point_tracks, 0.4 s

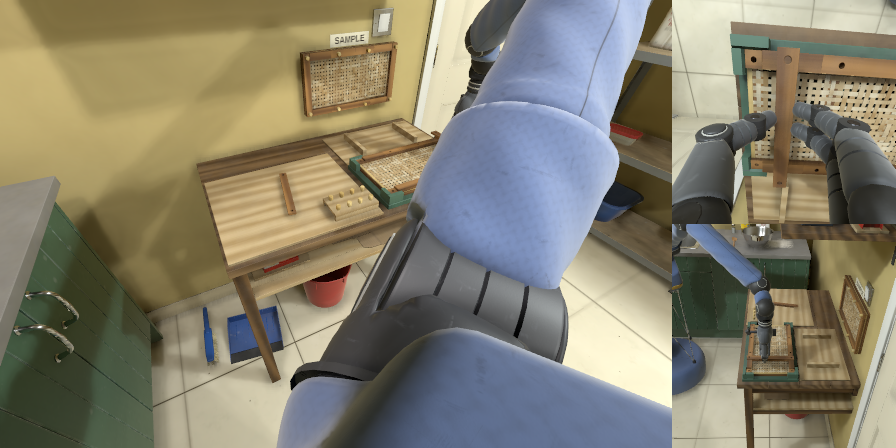R 432 -278 1034, 0 74 67, -89 30 -33, 19, tips 0 -21 176, 15 20 178, -15 20 178. Base. Head -63 42. Camera 582, 0 -74 -67
0: (470.0, 108.3, 0.954)
1: (463.6, 141.8, 1.041)
2: (455.2, 144.1, 1.028)
3: (0.000, -0.021, 0.176)
4: (0.015, 0.020, 0.178)
5: (-0.015, 0.020, 0.178)
base: (0.000, 0.000, 0.000)
head: (-1.098, 0.729)

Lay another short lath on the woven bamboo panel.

0: (478.9, 110.1, 0.980)
1: (470.7, 142.9, 1.065)
2: (465.6, 144.3, 1.057)
3: (0.000, -0.008, 0.171)
4: (0.015, 0.009, 0.174)
5: (-0.015, 0.009, 0.174)
